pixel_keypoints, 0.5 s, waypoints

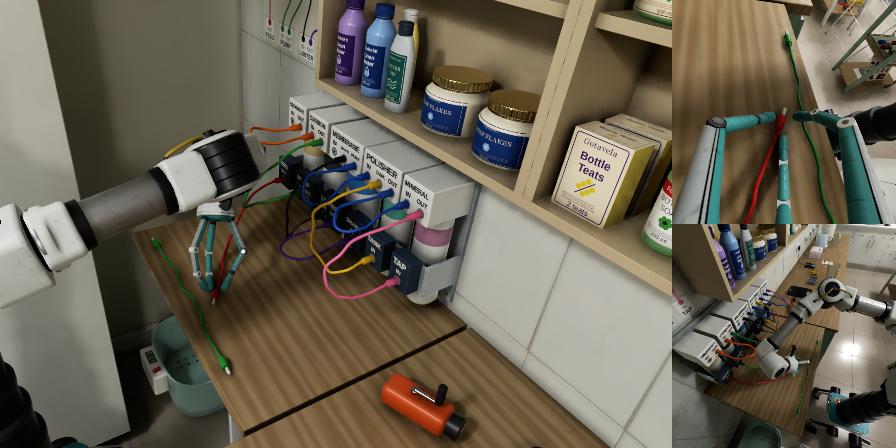R -265 134 1146, -2 99 -11, -100 -1 6, 35, tips 0 -22 199, 19 11 200, -24 13 201. Base. Camera 780, 8 -84 -54

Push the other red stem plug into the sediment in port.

R383505497394589496366588497i500500500m498500500 B500500500
